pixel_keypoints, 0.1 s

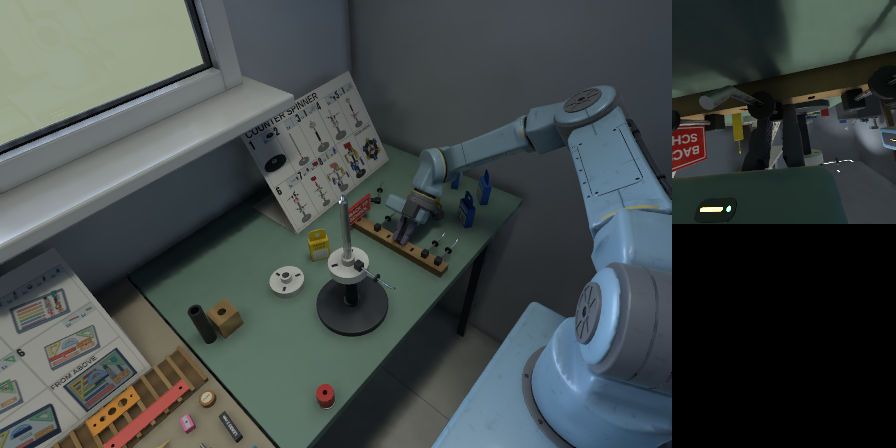R 165 36 962, -40 90 19, 73 43 -53, 13. Base. Camera 738, -8 -72 -69

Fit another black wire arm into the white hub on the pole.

R587452497562516494569522501
